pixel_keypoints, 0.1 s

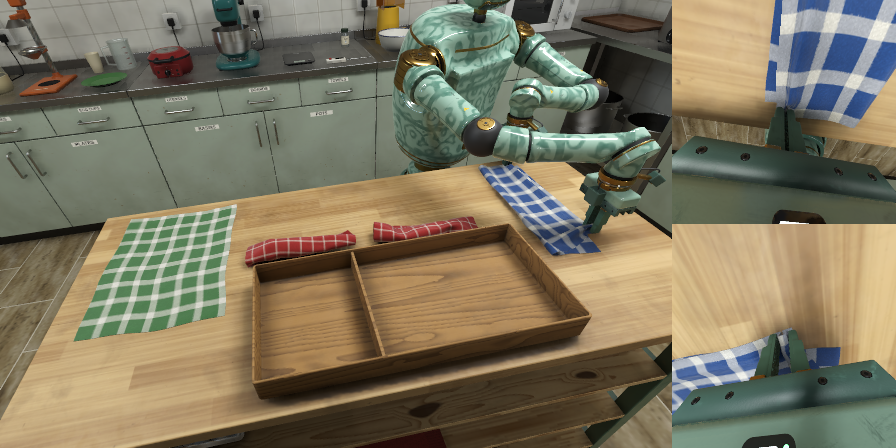R 633 3 873, 7 77 64, 17 62 -77, 15. L 547 -200 1128, 6 77 63, -99 12 -6, 2. Base. Camera 606, -6 -77 -63

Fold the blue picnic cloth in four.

R772442505748497501755507508 L679354502667407502670406502 B500500500
